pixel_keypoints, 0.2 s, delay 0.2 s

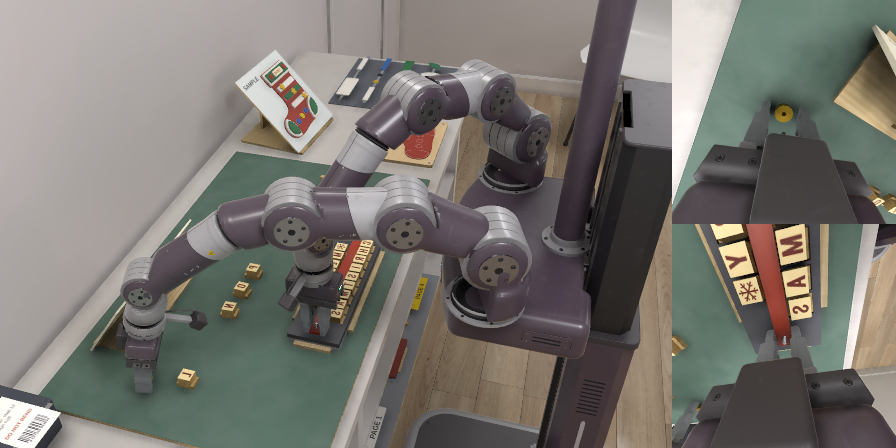R -37 189 1335, 2 80 60, 95 17 -25, 21. L -337 269 1265, -15 79 60, -4 -61 79, 39. Base. Camera 991, -2 -80 -60

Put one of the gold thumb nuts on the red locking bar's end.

R477576499465643501494652498 L310653499312710493309737505 B500500500
